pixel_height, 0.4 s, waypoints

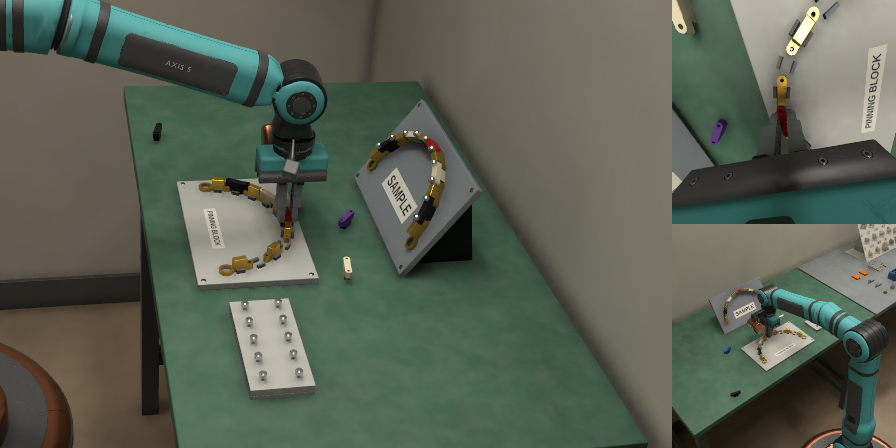R 8 992 1579, -1 100 0, -97 -1 -22, 10. Camera 1027, 5 54 84, 100 -9 0

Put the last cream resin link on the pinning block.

R286212036500500500516
